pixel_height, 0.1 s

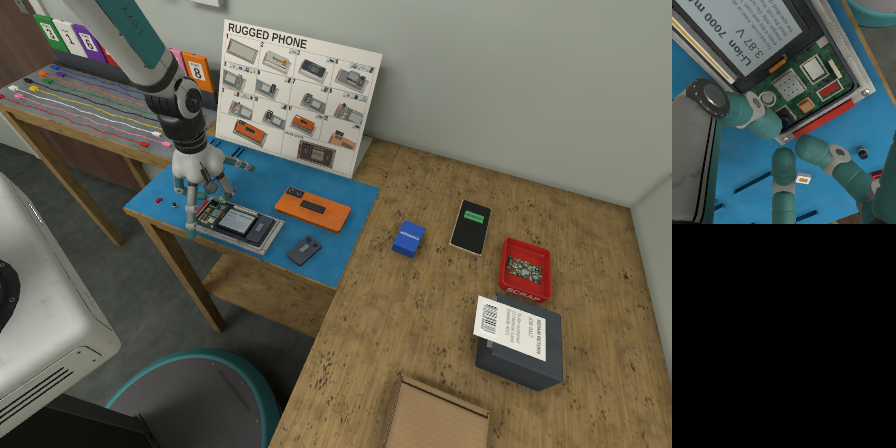R -261 563 512, 0 100 0, -92 0 39, 17, tips 0 -17 133, 114 -37 128, 10 13 133, -10 13 133, -112 -37 130. Base. Camera 604, 3 79 62, 100 -4 0

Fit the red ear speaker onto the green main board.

R210196041500504500501t500500500i499500501m500501500r499501500l500500499 B500500500
